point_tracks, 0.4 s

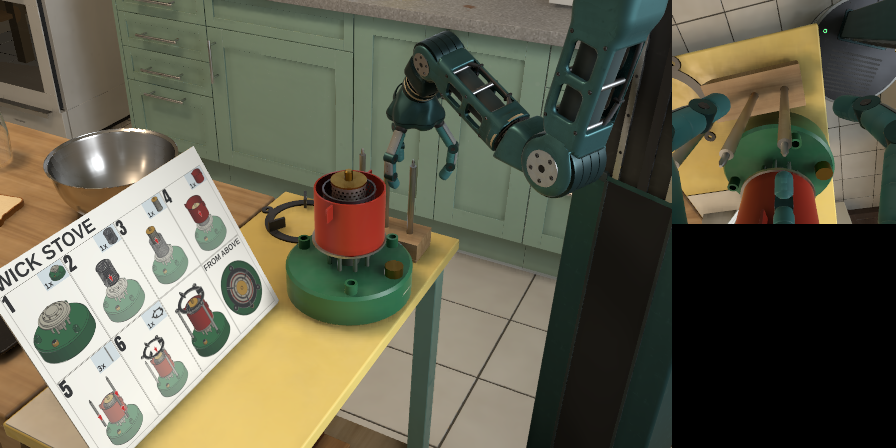R 136 -98 1365, 0 85 53, 33 50 -80, 94, tips 0 -59 152, 47 27 153, -46 27 153. Base. Camera 817, -1 -85 -53
0: (415.2, 105.3, 1.301)
1: (398.8, 154.3, 1.411)
2: (425.5, 182.7, 1.319)
3: (0.000, -0.059, 0.152)
4: (0.047, 0.027, 0.153)
5: (-0.046, 0.027, 0.153)
base: (0.000, 0.000, 0.000)

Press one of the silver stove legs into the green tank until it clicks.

0: (415.1, 105.5, 1.301)
1: (402.0, 157.9, 1.399)
2: (421.8, 179.0, 1.331)
3: (0.000, -0.046, 0.152)
4: (0.031, 0.018, 0.153)
5: (-0.030, 0.017, 0.153)
